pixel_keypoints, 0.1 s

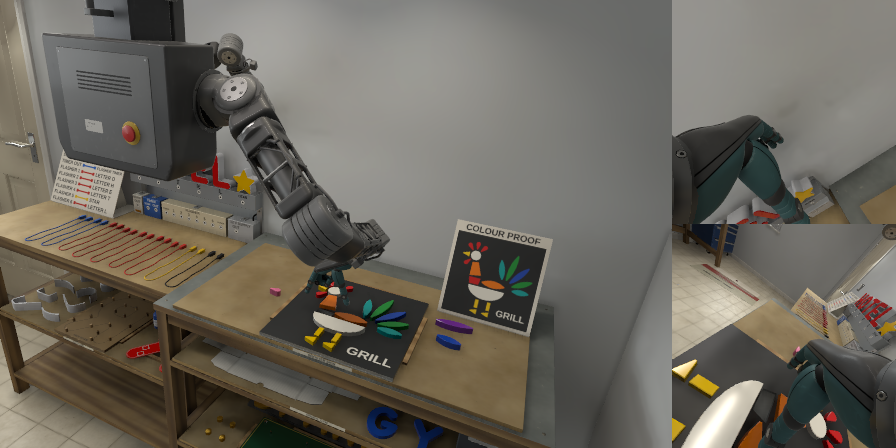R -26 196 1235, -7 92 39, -91 -22 34, 72, tips 15 -13 123, 15 106 124, 6 44 74, -10 41 66. L -274 -374 1511, -7 92 38, -41 33 -85, 96, tips 15 12 123, 21 -106 124, 4 -106 125, -13 -107 122. Base. Camera 737, 7 -92 -38

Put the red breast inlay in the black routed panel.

R492547500t500500500i500500500m500500500r500500500 L418277500 B500555499
